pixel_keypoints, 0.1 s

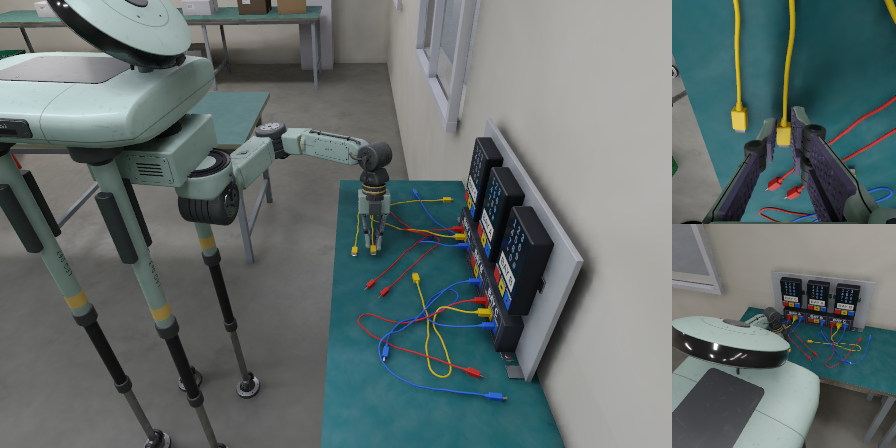R 105 49 1178, 2 91 41, 100 -1 -1, 15. Base. Camera 777, -2 -80 -59

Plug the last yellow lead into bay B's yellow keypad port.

R548462470547524469553521474 B500500500
